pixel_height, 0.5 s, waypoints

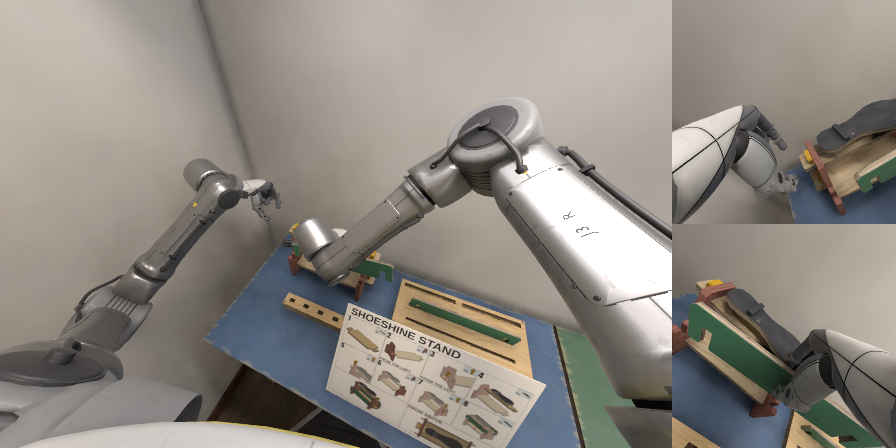R 6 568 411, 13 99 -6, 35 1 94, 4, tips 17 38 134, 25 58 136, 7 58 135, -11 57 132. L -206 490 545, 22 98 0, -40 9 -91, 25, tips 14 -22 134, 16 -80 136, 7 -47 80, -11 -43 71. Base. Camera 803, 0 71 70, 100 0 0

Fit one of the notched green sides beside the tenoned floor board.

R317259187516502497496t493522491i499488495m499495498r500496498 L272210313500500500499t500500500i500500500m500500499r500500500 B500500500
